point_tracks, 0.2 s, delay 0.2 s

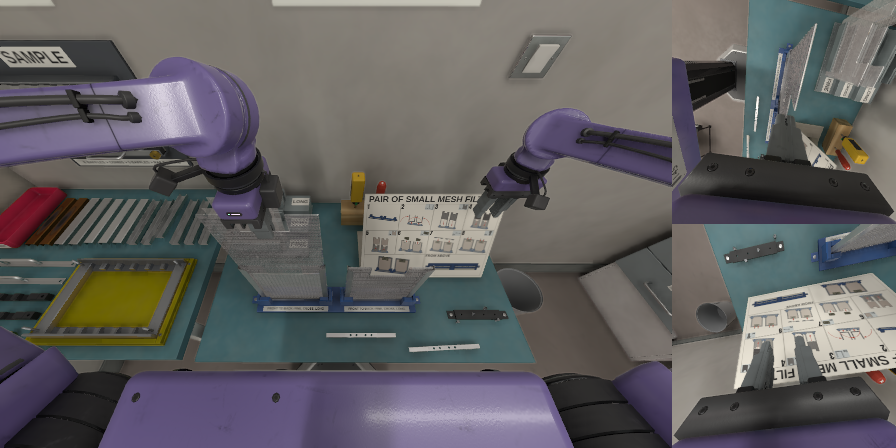R 376 -33 557, 0 57 82, -100 0 0, 31. L -124 10 390, 0 57 82, 0 -82 57, 1. Base. Head 0 55. Camera 1449, 0 -57 -82
0: (518.2, 173.1, 0.459)
1: (496.4, 209.6, 0.557)
2: (475.7, 209.6, 0.557)
10: (239.5, 178.0, 0.291)
11: (264.9, 223.9, 0.396)
12: (262.7, 234.2, 0.383)
base: (0.000, 0.000, 0.000)
head: (0.001, 0.959)

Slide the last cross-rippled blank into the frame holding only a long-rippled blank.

0: (518.3, 173.2, 0.459)
1: (496.5, 209.6, 0.557)
2: (475.8, 209.6, 0.558)
10: (259.9, 221.2, 0.368)
11: (276.7, 250.4, 0.472)
12: (275.2, 259.2, 0.460)
head: (0.000, 0.959)
